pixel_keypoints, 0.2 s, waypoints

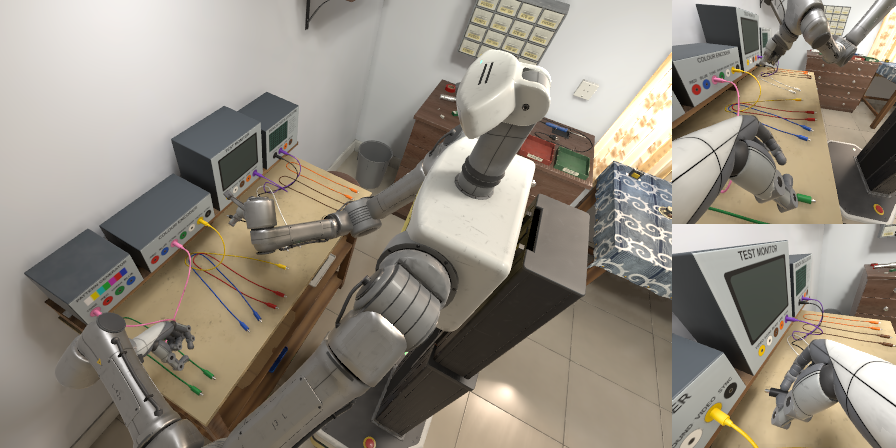R -313 -16 1085, -70 41 58, 30 -56 77, 0, tips 18 41 122, 19 62 123, 7 48 68, -11 47 60. L -360 318 855, 48 66 58, -5 68 -73, 6, tips 17 -35 122, 19 -67 123, 7 -47 80, -11 -43 71. Base. Camera 1744, 13 -64 -76

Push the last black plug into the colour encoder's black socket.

R407472489385494499390489499t501512495i502490495m500500500r500500500 L313683507345731496351720488t500499500i500501500m500500500r500500500 B500500500
